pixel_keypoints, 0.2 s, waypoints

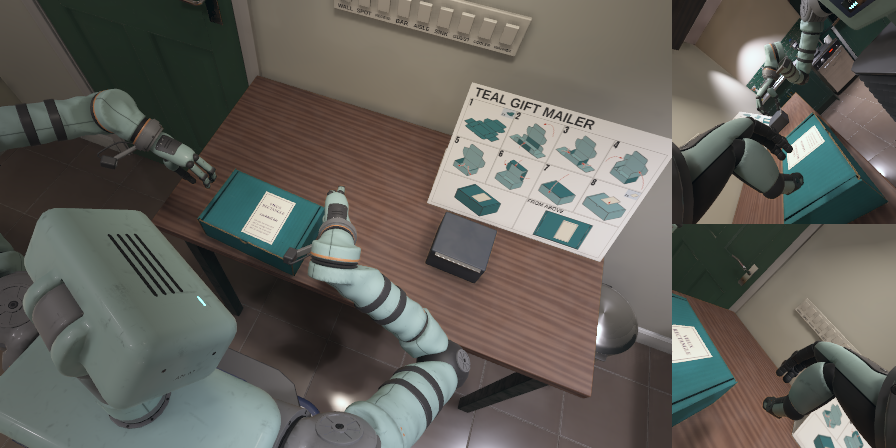R -2 -24 838, 2 8 100, 10 -99 8, 31, tips 12 18 104, 18 61 106, 4 61 105. L -281 -89 867, 27 54 80, -92 -11 39, 28, tips 12 -18 103, 19 -59 105, 4 -59 105. Base. Camera 1686, 2 -49 -87

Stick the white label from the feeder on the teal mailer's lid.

R496469500497501500499460500t500500500i500500500m499501501 L314359499344421496359422498t501499501i500500500m500500500 B500500500
